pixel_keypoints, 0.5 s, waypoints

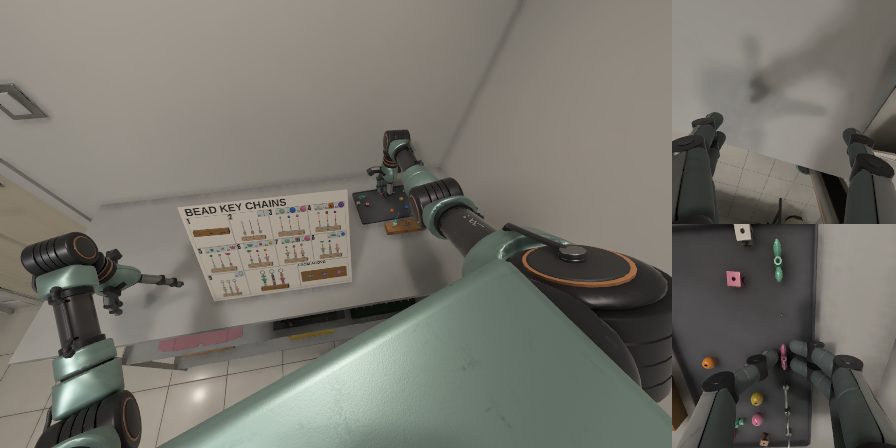R 193 -128 908, 0 58 81, -21 -79 57, 12, tips 0 -15 146, 12 14 147, -12 14 147. L -512 194 610, 0 58 81, 90 -36 26, 126, tips 0 75 145, 12 -74 147, -12 -74 147. Base. Camera 1486, 0 -58 -81

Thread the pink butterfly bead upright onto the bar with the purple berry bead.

R552416496547454501546448493t500508498i500493498m500493498 L277579500 B500500500
